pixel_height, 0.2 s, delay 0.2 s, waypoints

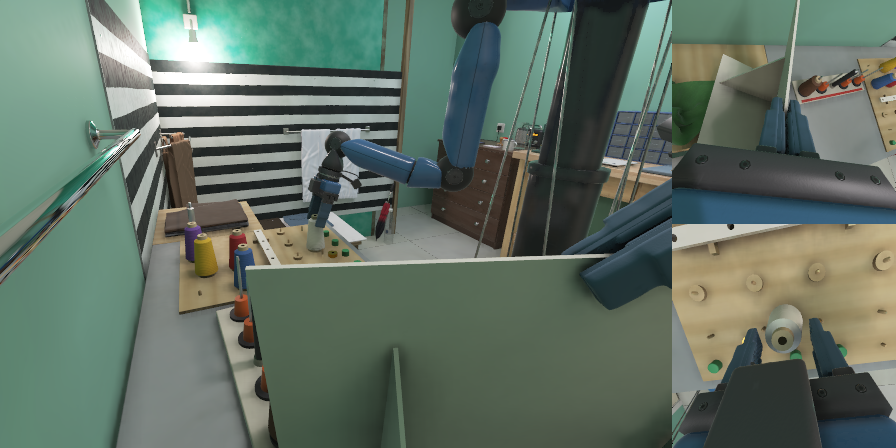R -53 340 930, -27 95 -12, -41 0 91, 58. L 152 90 168, -72 69 10, -4 -18 98, 7. Base. Camera 443, 1 36 93, 100 -2 0

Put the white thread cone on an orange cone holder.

R314223090500500501500 L603268354500501500493 B500500500
